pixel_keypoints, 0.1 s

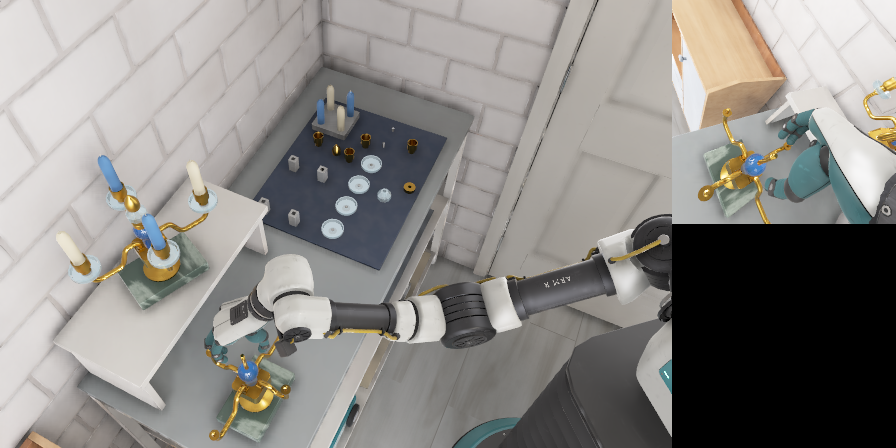R -172 233 1081, 2 59 81, -99 14 -8, 56, tips 15 11 124, 24 82 125, 6 82 125, -10 40 66, -21 39 59. Base. Camera 1272, -1 -58 -82

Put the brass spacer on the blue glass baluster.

R402609514434656506396662513t500500500i500500500m500500500r500500499l500500500 B500500500
